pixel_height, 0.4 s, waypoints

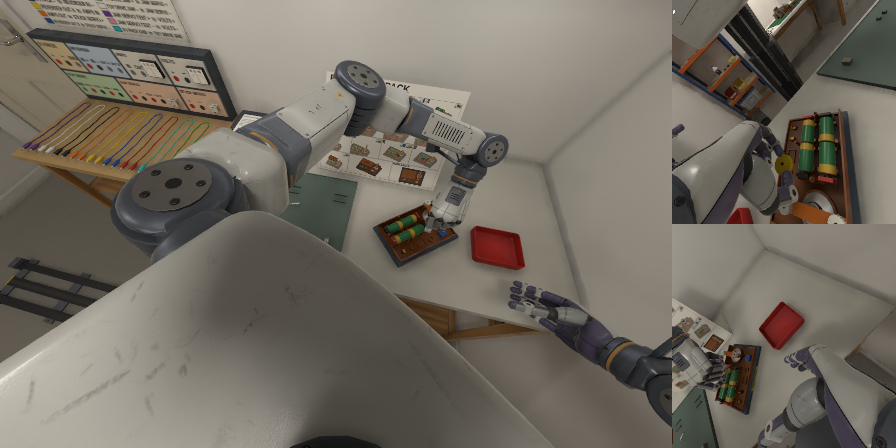R 381 483 101, -74 41 53, 66 60 45, 96, tips 15 -12 123, 21 106 124, 4 106 125, -13 107 122, -28 104 102. L 266 551 315, 0 100 0, 51 0 86, 12, tips 18 -28 107, 17 -65 108, 6 -45 63, -10 -43 56, -22 -42 51. Base. Head 47 60. Camera 629, 0 87 49, 100 0 0

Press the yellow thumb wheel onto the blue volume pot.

R517295146t500500500i500500500r500500500l500500500 L445230049500526499488t500493497i501508497m500500500r500500500l501501501 B500500500
